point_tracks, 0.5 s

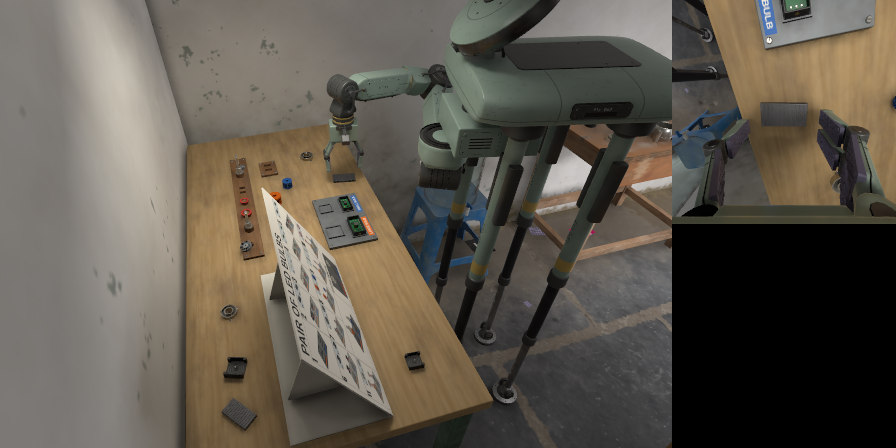R 25 -190 1322, 3 76 65, -100 7 -4, 85. Base. Camera 1657, -3 -76 -65
0: (342.3, 129.0, 1.244)
1: (359.2, 162.2, 1.324)
2: (326.3, 164.3, 1.320)
base: (0.000, 0.000, 0.000)

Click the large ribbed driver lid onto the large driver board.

0: (342.4, 130.4, 1.246)
1: (359.4, 163.4, 1.327)
2: (326.3, 165.5, 1.322)
